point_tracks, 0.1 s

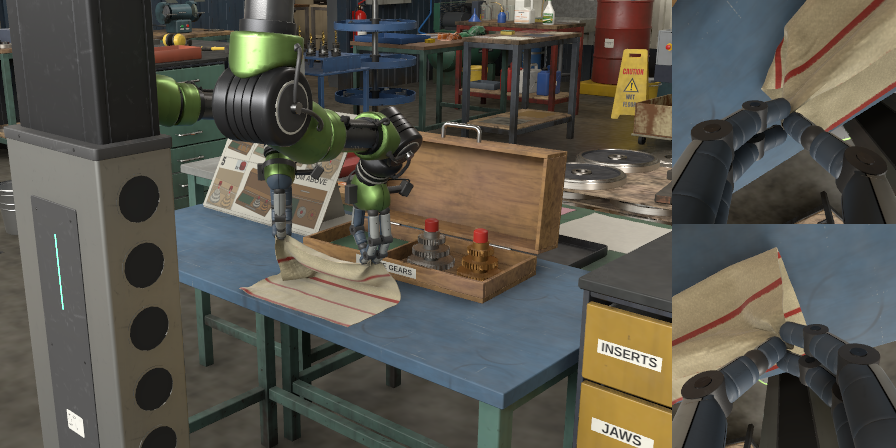R 59 55 1538, 1 96 28, 52 24 -82, 0, tips 0 -7 146, 12 6 148, -12 0 145. L -106 12 1695, 1 96 29, 2 29 -96, 0, tips 0 8 146, 12 -4 148, -12 -4 147. Base. Camera 600, -1 -96 -29
0: (368.0, 188.3, 1.504)
1: (365.1, 252.7, 1.546)
2: (371.3, 255.7, 1.530)
3: (0.000, -0.007, 0.146)
4: (0.012, 0.006, 0.148)
5: (-0.012, 0.000, 0.145)
10: (278.6, 168.8, 1.661)
11: (280.4, 230.5, 1.686)
12: (280.8, 227.5, 1.705)
13: (0.000, 0.008, 0.146)
14: (0.012, -0.004, 0.148)
15: (-0.012, -0.004, 0.147)
base: (0.000, 0.000, 0.000)

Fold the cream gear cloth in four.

0: (352.1, 210.2, 1.483)
1: (349.6, 274.8, 1.526)
2: (355.7, 278.1, 1.509)
3: (0.000, 0.005, 0.140)
4: (0.012, -0.007, 0.143)
5: (-0.012, -0.004, 0.143)
10: (264.0, 187.3, 1.644)
11: (265.0, 249.2, 1.669)
12: (267.6, 246.0, 1.688)
13: (0.000, -0.006, 0.140)
14: (0.012, 0.007, 0.142)
15: (-0.012, 0.006, 0.142)
